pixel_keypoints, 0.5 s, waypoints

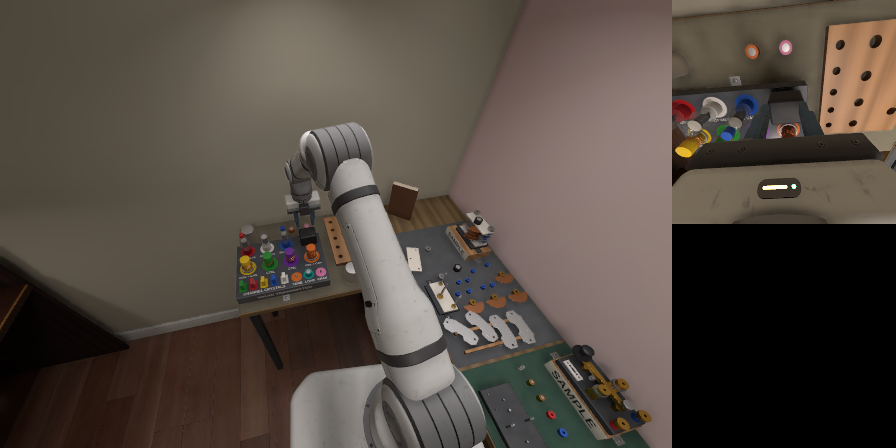R -110 -6 960, 0 69 73, 97 -17 16, 42. Base. Camera 1528, 0 -69 -73

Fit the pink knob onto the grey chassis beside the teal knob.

R466457603461493595477490594 B500500500
